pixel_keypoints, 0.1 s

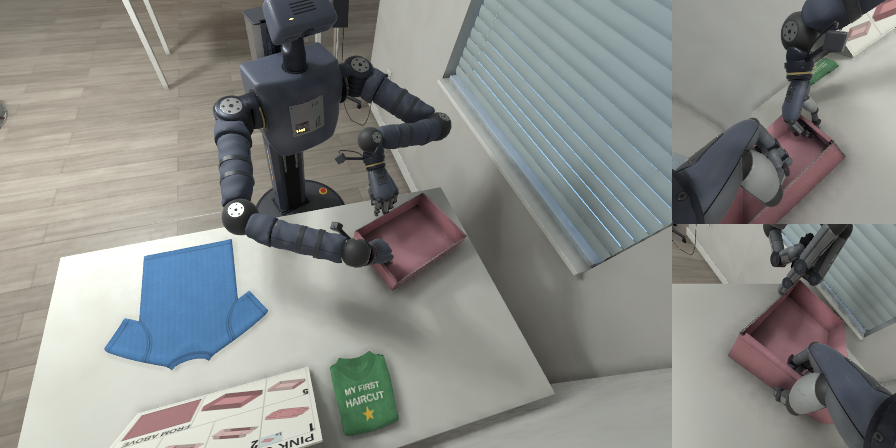R 112 113 967, -5 53 85, 79 -49 35, 5, tips 16 38 123, 21 58 125, 4 58 125, -13 58 121, -27 56 109. L 129 -37 959, 3 70 71, -36 -66 67, 0, tips 21 -44 80, 17 -48 125, 6 -43 75, -10 -40 66, -22 -38 60. Base. Camera 1677, 5 -53 -85

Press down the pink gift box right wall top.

R540526503532554504535551501t500510497i499489496m500498499r500500500l500500500 L535442497532487491535493489t500500500i500500499m500500500r500500500l500500500 B500500500
